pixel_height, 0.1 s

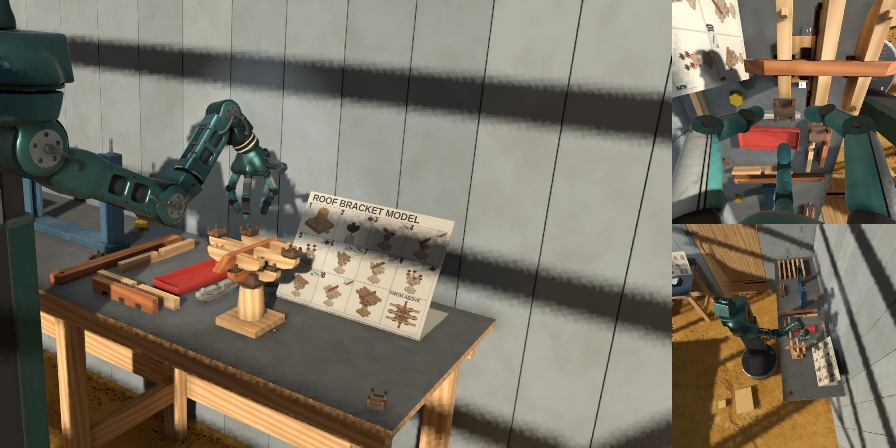R -182 435 1514, 0 100 0, -88 0 -47, 55, tips 0 -36 153, 31 18 152, -31 18 152. Base. Camera 696, 2 29 96, 100 -7 0

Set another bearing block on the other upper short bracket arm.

R253211261500503500500t500500500i500500500m500500500 B500500500
